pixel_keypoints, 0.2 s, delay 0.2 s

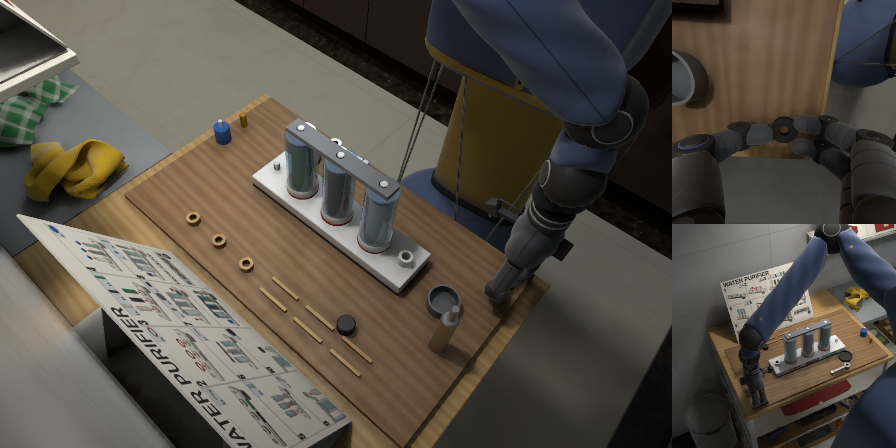R 295 95 856, -3 58 81, 67 -59 45, 23, tips 0 -25 158, 15 21 160, -15 20 160. Camera 760, 4 -58 -82

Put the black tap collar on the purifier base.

R696520495667587499676572492t500504498i500496499m500497498
